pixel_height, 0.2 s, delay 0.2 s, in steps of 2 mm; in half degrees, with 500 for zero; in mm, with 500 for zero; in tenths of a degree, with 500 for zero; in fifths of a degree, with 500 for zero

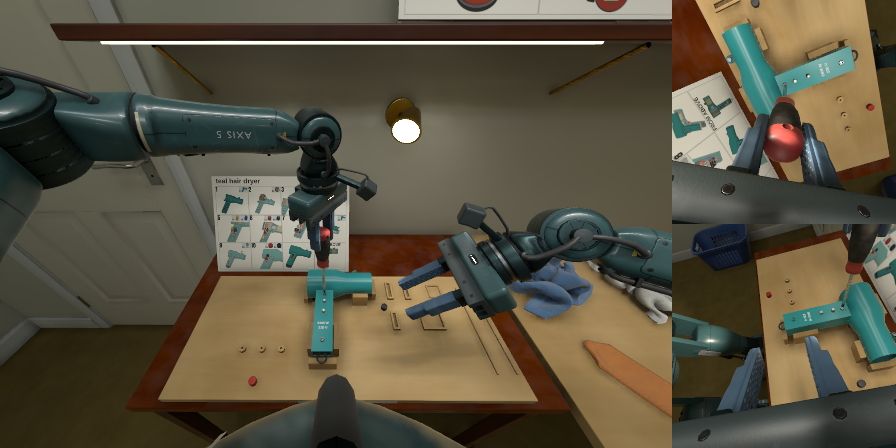R 120 311 210, -77 64 1, 1 0 100, 42. L -28 304 340, 0 100 0, -57 0 -82, 31. Base. Head 0 38. Camera 1289, 0 61 79, 100 0 0

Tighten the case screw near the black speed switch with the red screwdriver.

R410296489 L322240490500536500469
